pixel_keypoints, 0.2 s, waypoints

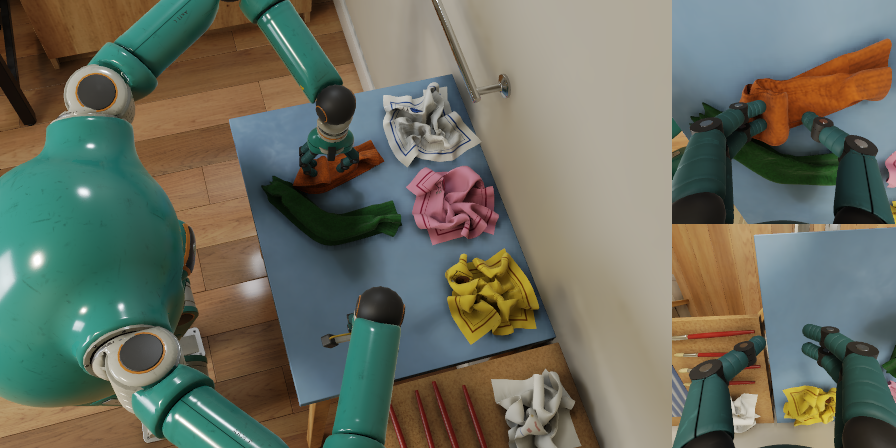R 52 223 1328, -6 41 91, -27 -89 38, 40, tips 0 -29 145, 12 28 147, -12 28 147. L -19 -119 1566, -8 40 91, 100 1 8, 39, tips 0 29 145, 12 -27 147, -12 -27 147. Base. Camera 2180, 5 -41 -91

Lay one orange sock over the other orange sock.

R535659500533713499523661501t500499500i500501500m500500500 L488371501507413499476415503t500501500i500499500m500500500 B500500500
